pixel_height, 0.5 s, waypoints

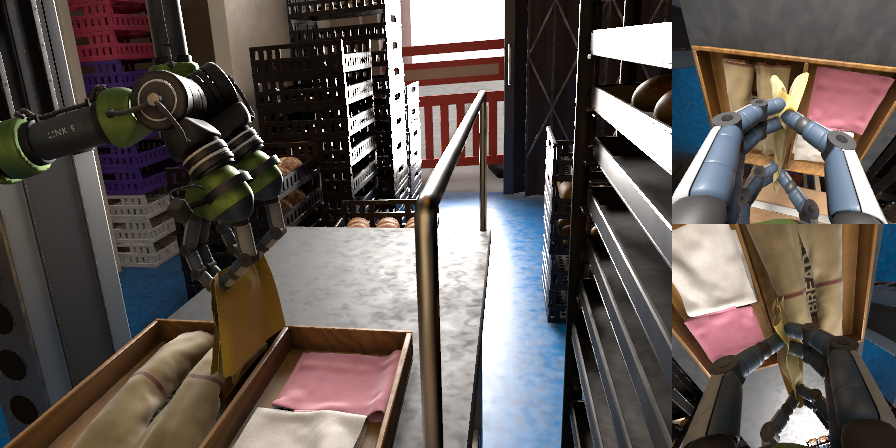R -175 274 698, -13 99 3, -92 -13 38, 0, tips 0 -7 143, 12 8 144, -12 9 145. L -148 274 799, -12 99 3, 96 13 -24, 0, tips 0 6 143, 12 -7 145, -12 -7 145. Base. Camera 470, -2 29 96, 100 8 0

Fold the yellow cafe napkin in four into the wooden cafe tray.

R249298169501500504500t500507497i500495498m500494498 L278268169501500505500t500494497i500507497m500506498 B500500500
